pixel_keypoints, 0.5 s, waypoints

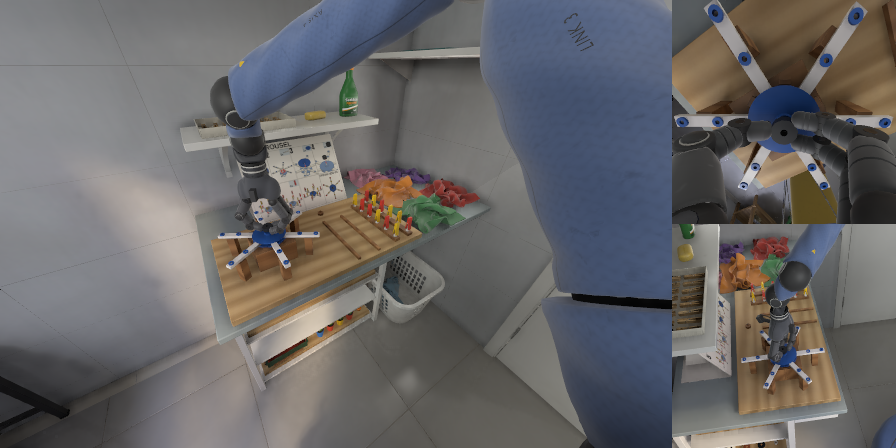R -203 17 670, 1 82 57, 100 2 -3, 21, tips 0 -25 159, 15 18 160, -15 19 160. Base. Head -10 35. Camera 516, 0 -82 -58

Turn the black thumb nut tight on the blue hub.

R423453499429505509434510490t500504498i500496498m500495498 B500501500 E501500
